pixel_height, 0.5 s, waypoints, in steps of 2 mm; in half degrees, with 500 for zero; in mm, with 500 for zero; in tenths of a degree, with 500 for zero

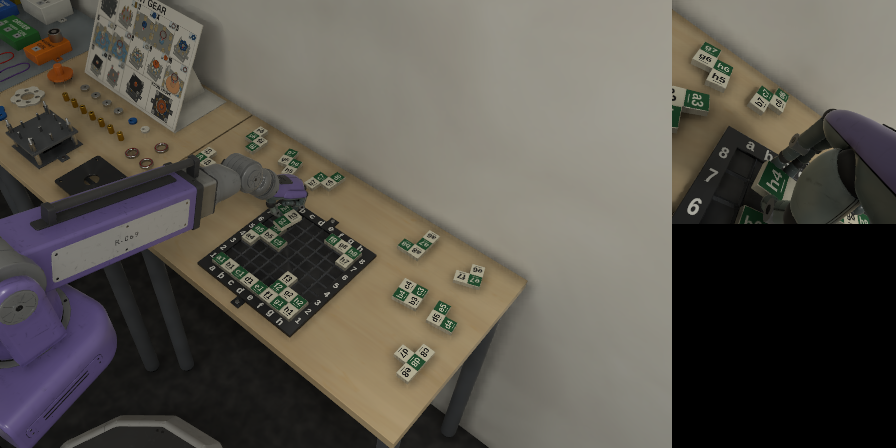R -92 1048 988, 1 100 3, 76 -3 65, 25, tips 15 26 122, 24 66 123, 7 66 123, -8 28 64, -17 31 56. Base. Camera 1907, 2 74 67, 100 -2 0

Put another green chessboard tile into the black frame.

R306245427498599499486t501513497i499493499m500492498r500500498l501500501
